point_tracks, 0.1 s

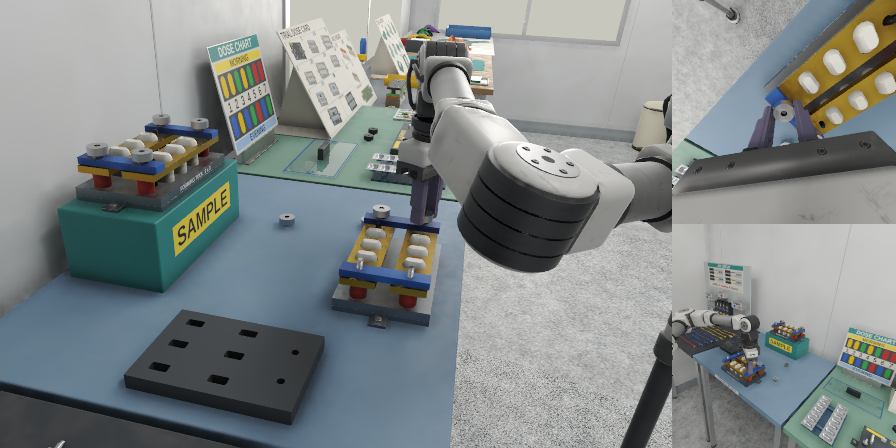R 138 -18 851, -4 90 44, -68 30 -68, 27. Base. Camera 429, 4 -90 -44
0: (432.6, 137.5, 0.798)
1: (431.7, 207.5, 0.866)
2: (414.7, 216.0, 0.835)
base: (0.000, 0.000, 0.000)

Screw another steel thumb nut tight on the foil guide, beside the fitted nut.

0: (432.7, 137.3, 0.799)
1: (438.8, 208.0, 0.866)
2: (407.5, 215.0, 0.837)
